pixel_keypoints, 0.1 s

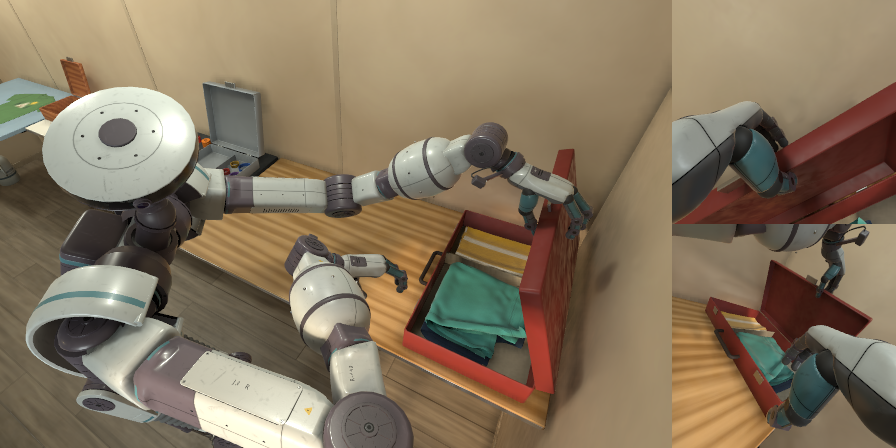R 119 174 996, 37 67 65, 92 -34 -19, 80, tips 21 8 153, 30 109 155, 5 108 155. L 501 13 852, 37 81 46, -78 0 63, 48, tips 22 -24 153, 30 -92 154, 6 -95 154. Base. Camera 1006, -4 -74 -67

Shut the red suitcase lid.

R529555500525604501561585499t500500500i500500500m500500500 L698441516691506510720506516t501494500i500503500m500502500 B500500500
